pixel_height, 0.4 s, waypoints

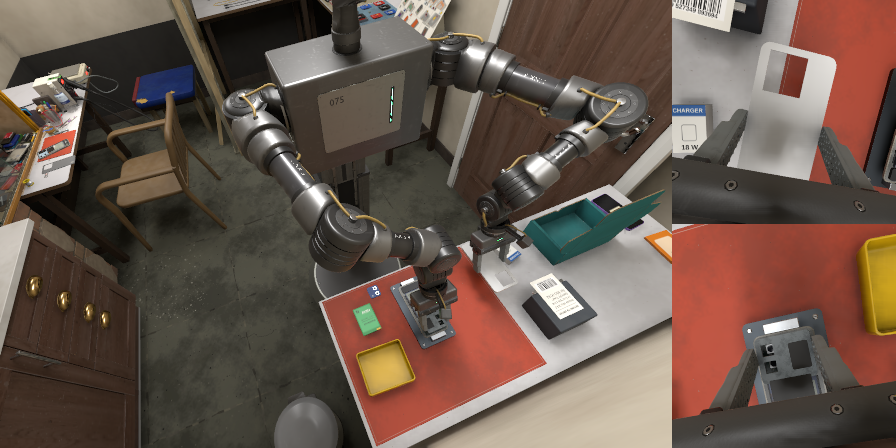R 193 873 278, 13 93 -34, -93 0 -36, 57. L 371 836 431, 11 95 -30, -93 0 -36, 75. Base. Camera 940, -7 81 58, 100 9 0

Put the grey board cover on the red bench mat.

R451354073500500500488 L489261104500500500489 B500500500
